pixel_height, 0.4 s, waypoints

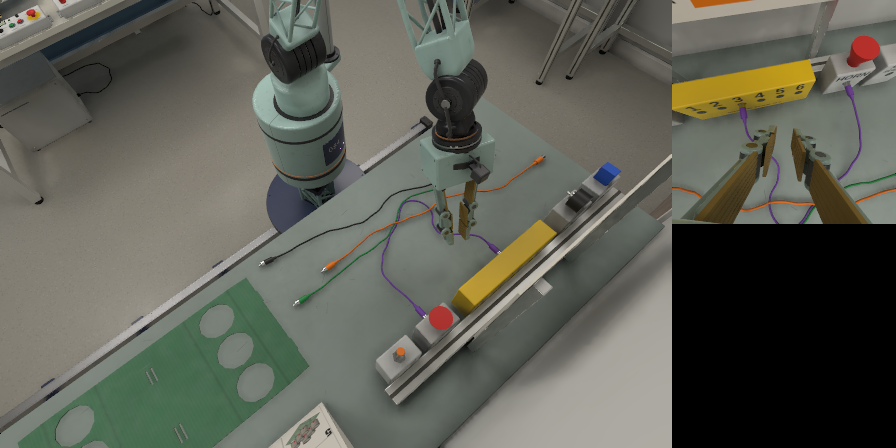R 209 829 412, 12 93 -34, -95 2 -30, 27. Base. Camera 953, -7 88 47, 100 8 0

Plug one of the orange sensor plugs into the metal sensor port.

R413236120502551502500 B500500500
